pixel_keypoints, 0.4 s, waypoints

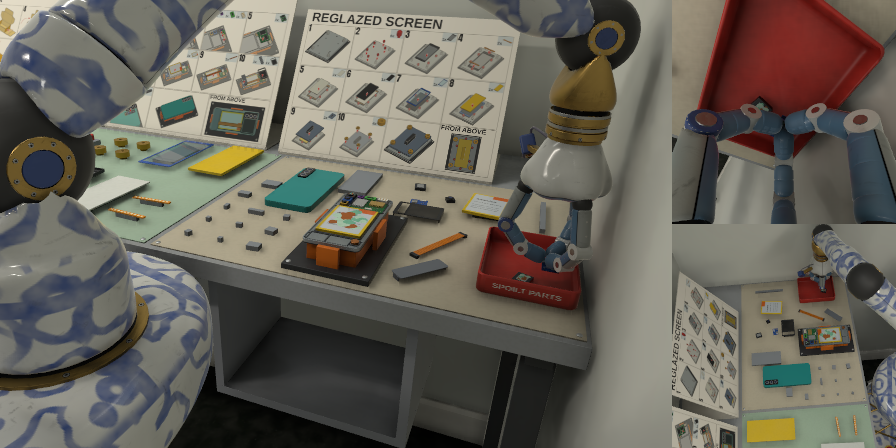R 247 45 618, -2 91 42, 93 17 -32, 5, tips 0 -11 133, 9 5 133, -9 5 133. Base. Camera 324, 3 -91 -42

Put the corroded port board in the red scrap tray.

R730425508698566507716571509t500504498i496498497m505497497 B500500500
